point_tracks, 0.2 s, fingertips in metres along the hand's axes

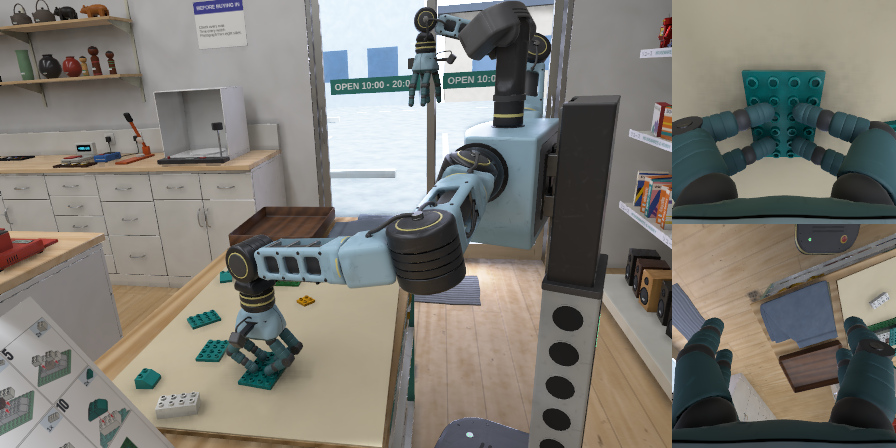R 270 -373 1378, 6 95 31, -53 29 -80, 112, tips 19 -66 131, 19 66 131, -19 66 131, -19 -66 131. L -127 267 834, 6 95 31, -95 -5 32, 14, tips 19 15 110, 19 -16 110, -19 -15 110, -19 15 110. Base. Camera 518, -6 -95 -31
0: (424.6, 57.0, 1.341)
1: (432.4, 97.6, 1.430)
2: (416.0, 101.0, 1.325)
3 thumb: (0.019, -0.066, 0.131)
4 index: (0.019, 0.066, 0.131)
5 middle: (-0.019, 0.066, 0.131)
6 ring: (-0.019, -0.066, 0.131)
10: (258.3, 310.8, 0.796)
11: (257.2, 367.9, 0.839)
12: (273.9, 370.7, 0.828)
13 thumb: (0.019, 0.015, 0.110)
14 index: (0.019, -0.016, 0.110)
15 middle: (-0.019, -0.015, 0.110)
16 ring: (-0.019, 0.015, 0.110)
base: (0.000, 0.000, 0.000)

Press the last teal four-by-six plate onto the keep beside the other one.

0: (424.4, 56.9, 1.340)
1: (432.2, 97.6, 1.430)
2: (415.9, 101.0, 1.325)
10: (258.3, 310.4, 0.795)
11: (260.6, 368.1, 0.836)
12: (270.5, 369.7, 0.830)
13 thumb: (0.019, 0.009, 0.105)
14 index: (0.019, -0.006, 0.104)
15 middle: (-0.019, -0.006, 0.103)
16 ring: (-0.019, 0.006, 0.103)
